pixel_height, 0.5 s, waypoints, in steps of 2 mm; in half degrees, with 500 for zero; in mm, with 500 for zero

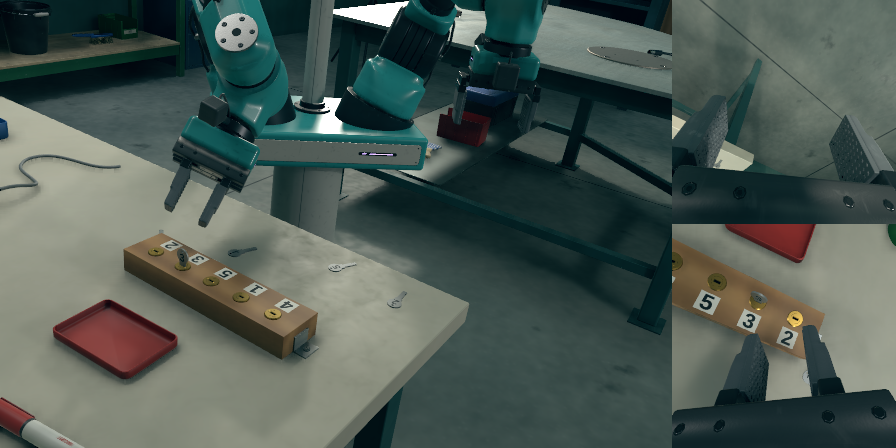R -140 362 712, -31 72 -63, -94 -35 7, 34. L 277 282 970, 0 100 0, 100 0 -7, 94. Camera 1289, 5 45 89, 99 -12 0

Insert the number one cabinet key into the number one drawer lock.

R172208450558467485500 L490117504
